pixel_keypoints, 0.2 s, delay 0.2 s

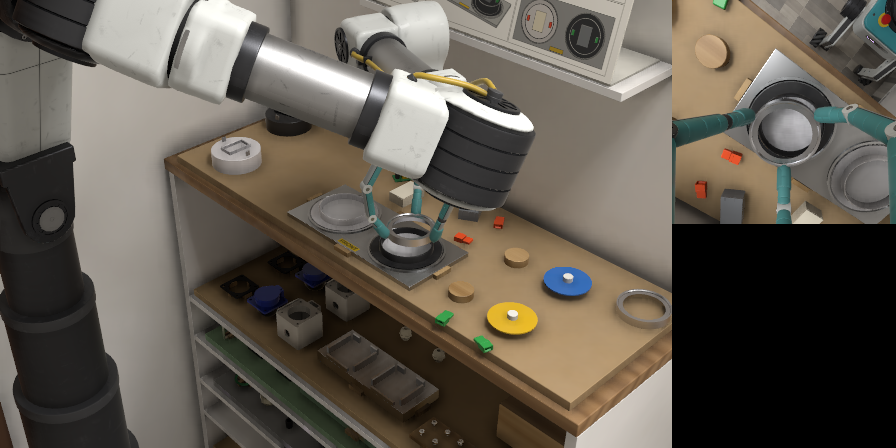R 110 1 1378, 3 84 54, -74 -34 57, 68, tips 0 -39 199, 35 20 199, -35 20 199. Base. Camera 1688, -2 -84 -55

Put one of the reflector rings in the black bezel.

R573394505591514509551490502t500507499i490496499m509494499 B500500500
